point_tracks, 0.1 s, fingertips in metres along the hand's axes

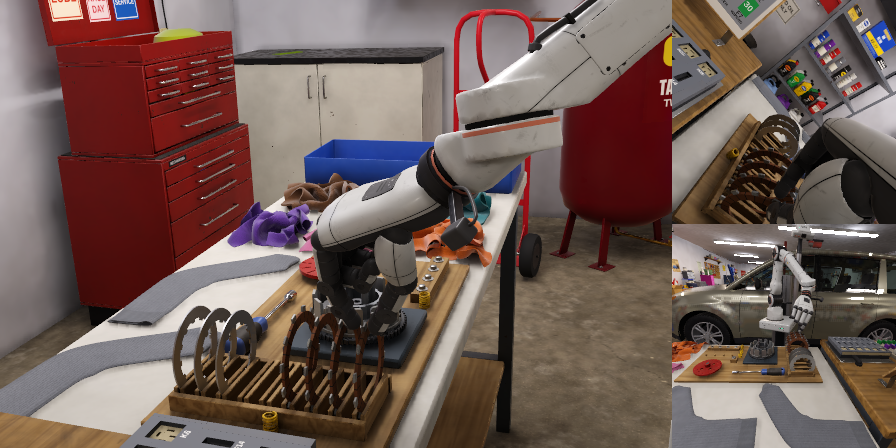R 33 105 848, 3 82 57, -93 -18 32, 0, tips 22 52 176, 23 81 178, 9 62 105, -14 57 94, -31 55 85. Base. Camera 506, -4 -95 -30
0: (362.3, 229.1, 0.780)
1: (372.2, 318.1, 0.845)
2: (355.5, 314.2, 0.851)
3 thumb: (0.022, 0.052, 0.176)
4 index: (0.023, 0.081, 0.178)
5 middle: (0.009, 0.062, 0.105)
6 ring: (-0.014, 0.057, 0.094)
7 little: (-0.031, 0.055, 0.085)
base: (0.000, 0.000, 0.000)

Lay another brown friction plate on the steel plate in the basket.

0: (362.6, 233.6, 0.783)
1: (372.6, 322.6, 0.847)
2: (355.5, 318.6, 0.854)
6 ring: (-0.014, 0.057, 0.093)
7 little: (-0.030, 0.055, 0.085)
